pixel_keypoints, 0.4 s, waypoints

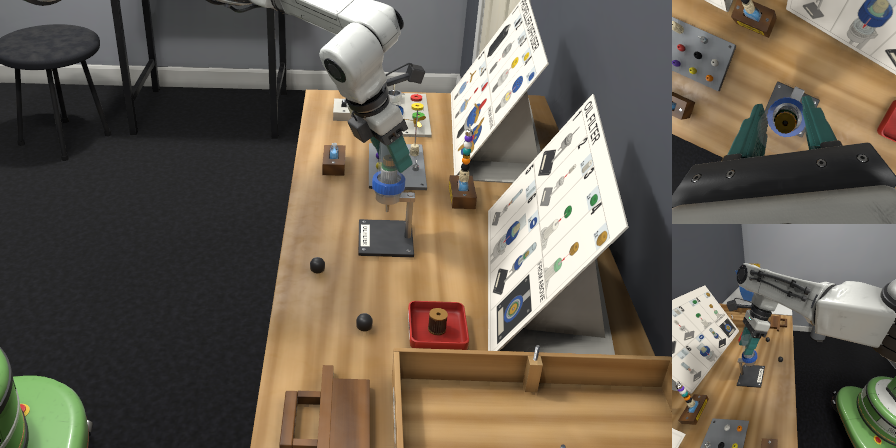R 101 -117 1399, 35 63 69, 52 48 -71, 44. Base. Camera 1652, 1 -83 -56

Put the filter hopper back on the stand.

R535323500545385503570413497 B500500500
